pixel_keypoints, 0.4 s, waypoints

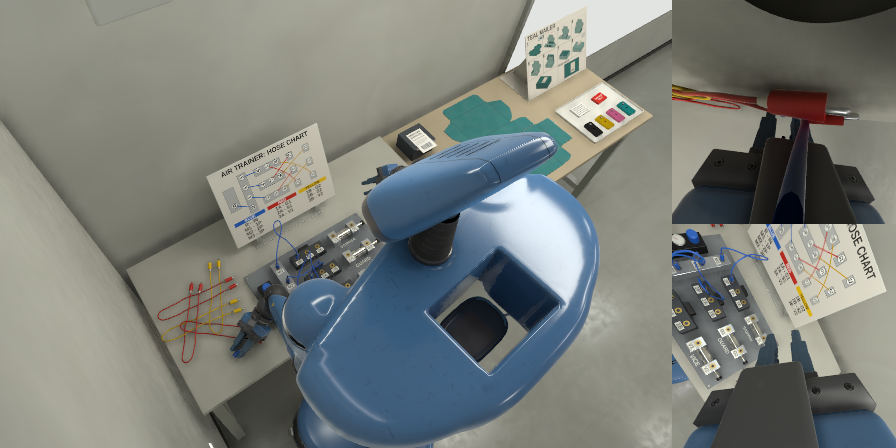R 102 -116 1546, -64 16 75, -21 -98 2, 22. L -319 412 1579, -57 82 11, 76 57 -32, 23. Base. Camera 1586, 4 -53 -85

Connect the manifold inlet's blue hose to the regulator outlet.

R558432500 L422643500403690502399684498 B500500500
